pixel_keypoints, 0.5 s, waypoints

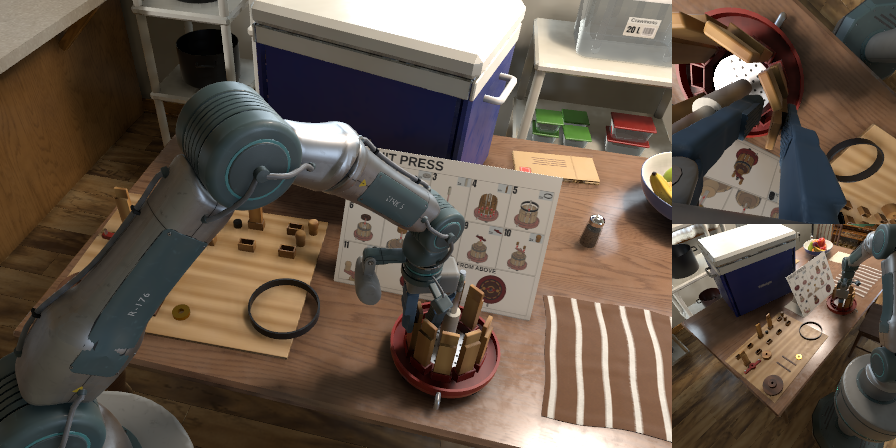R 138 178 1040, -4 74 67, -100 2 -8, 27. Base. Camera 1706, 2 -74 -67

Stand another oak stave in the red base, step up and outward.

R585520440590595444563596444 B500500500
